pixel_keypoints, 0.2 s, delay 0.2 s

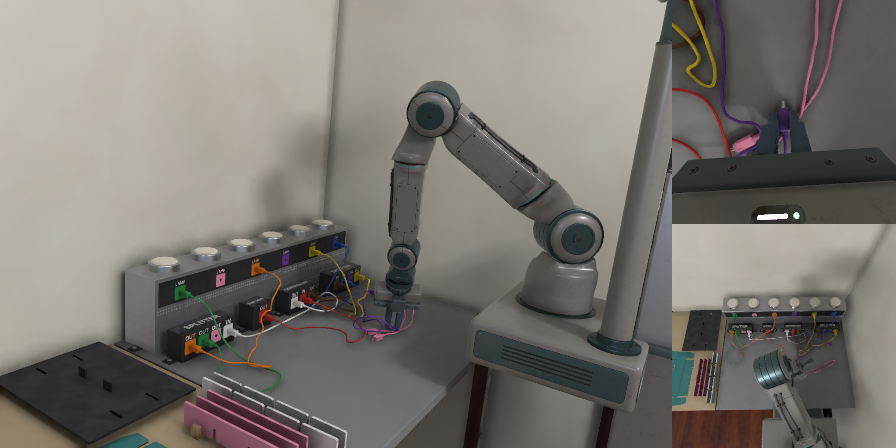R 144 259 1431, -7 86 50, 100 8 0, 12. Camera 573, 8 -97 -22

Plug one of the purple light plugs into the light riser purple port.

R561587499551643499560644499
